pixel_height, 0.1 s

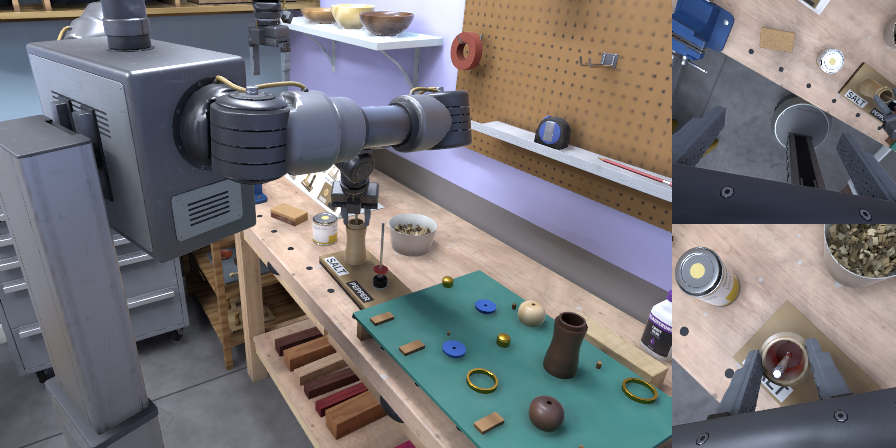R 56 580 1164, 7 90 42, 99 -1 -14, 43. L -170 258 1373, 0 100 0, 72 0 -69, 110. Base. Camera 725, 0 45 89, 100 -1 0

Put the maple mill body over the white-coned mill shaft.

R355224131500500500490 L269073468 B500500500
